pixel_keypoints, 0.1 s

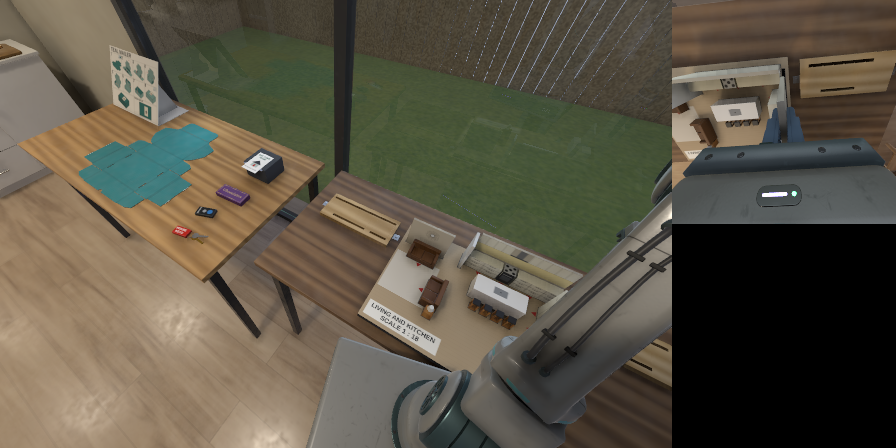R 634 105 598, 0 63 78, 84 42 -34, 8. Base. Camera 776, 0 -63 -78

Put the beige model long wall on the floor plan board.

R827527516770569511781576516 B500500500
